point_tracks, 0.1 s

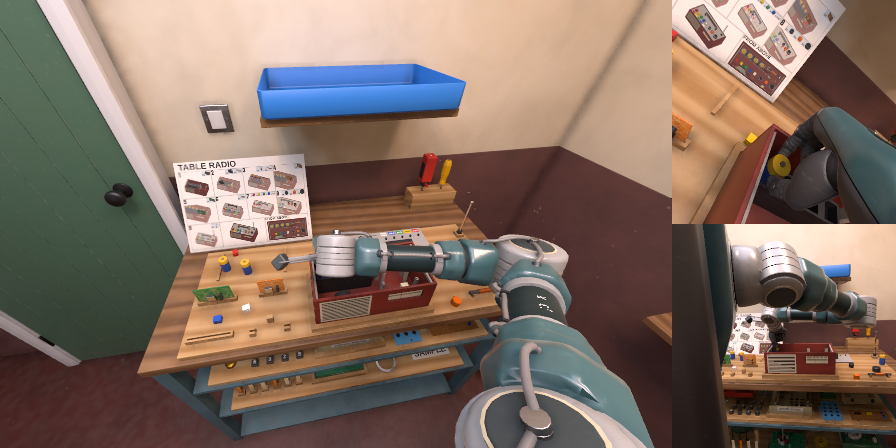R -36 112 656, -2 67 74, -16 -74 66, 11, tips 16 28 124, 16 64 125, 6 45 63, -10 43 56, -22 42 51. Base. Head -31 40. Camera 630, 0 -77 -64
0: (320.4, 236.8, 0.567)
1: (322.1, 270.5, 0.646)
2: (320.6, 260.5, 0.666)
3: (0.016, 0.028, 0.124)
4: (0.016, 0.064, 0.125)
5: (0.006, 0.045, 0.063)
6: (-0.010, 0.043, 0.056)
7: (-0.022, 0.042, 0.051)
base: (0.000, 0.000, 0.000)
head: (-0.532, 0.694)

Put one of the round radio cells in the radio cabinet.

0: (320.3, 238.8, 0.572)
1: (321.7, 270.2, 0.654)
2: (320.8, 263.8, 0.667)
3: (0.017, 0.040, 0.121)
4: (0.016, 0.053, 0.122)
7: (-0.022, 0.042, 0.050)
